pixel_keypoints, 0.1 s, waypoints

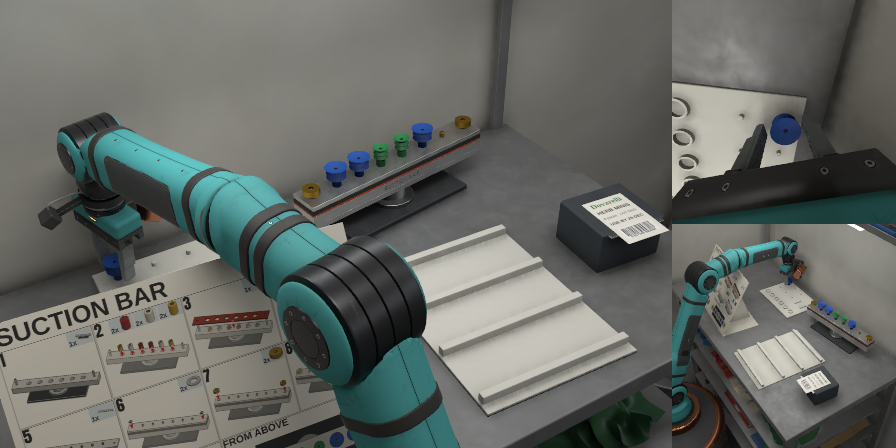R -351 63 1323, -3 77 64, -76 -43 48, 50. Base. Camera 849, -4 -81 -59

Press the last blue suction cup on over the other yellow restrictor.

R271469500 B500501500
